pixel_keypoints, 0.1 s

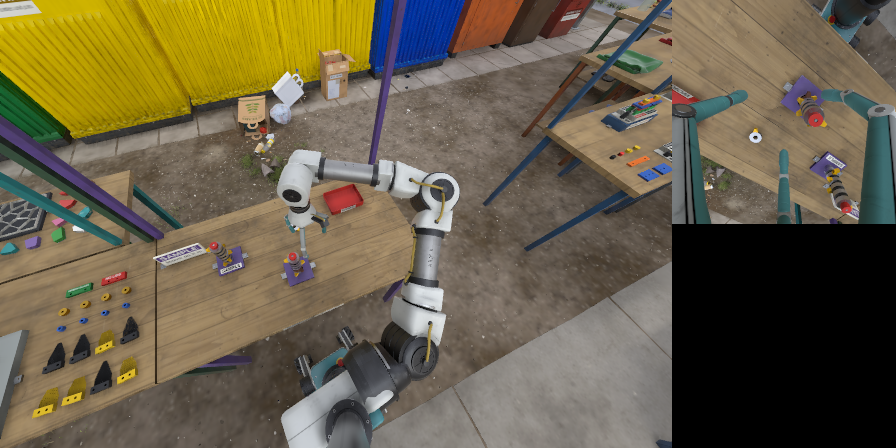R -101 53 806, 0 52 86, -87 42 -25, 116, tips 0 -64 200, 56 32 200, -56 32 200. Camera 952, 0 -52 -86

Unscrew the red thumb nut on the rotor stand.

R461502506481516503452538509t500511500i490495500m510495500
